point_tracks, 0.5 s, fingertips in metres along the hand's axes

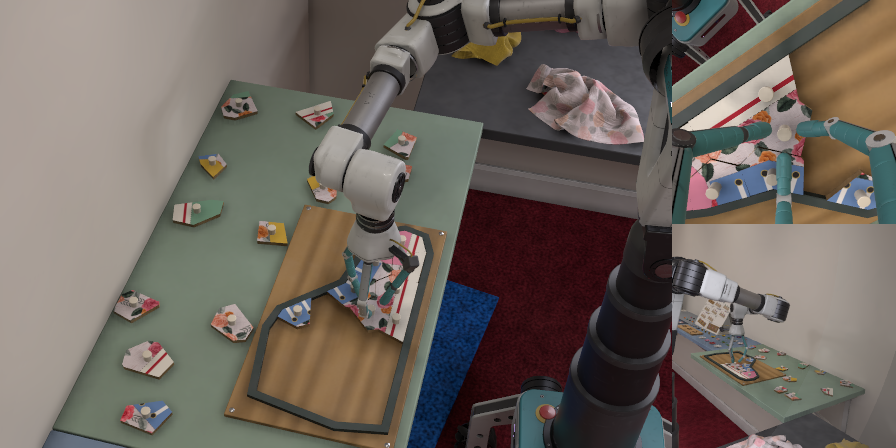R 60 132 1751, 0 68 74, -97 16 -15, 29, tips 0 -21 200, 18 11 200, -18 11 200. Base. Camera 1420, 1 -68 -73
0: (372.4, 254.4, 1.663)
1: (384.4, 298.3, 1.755)
2: (356.4, 303.4, 1.748)
3 thumb: (0.000, -0.021, 0.200)
4 index: (0.018, 0.011, 0.200)
5 middle: (-0.018, 0.011, 0.200)
base: (0.000, 0.000, 0.000)

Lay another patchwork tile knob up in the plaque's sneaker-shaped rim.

0: (373.6, 229.1, 1.619)
1: (385.8, 275.4, 1.711)
2: (357.0, 280.6, 1.704)
3 thumb: (0.000, -0.021, 0.199)
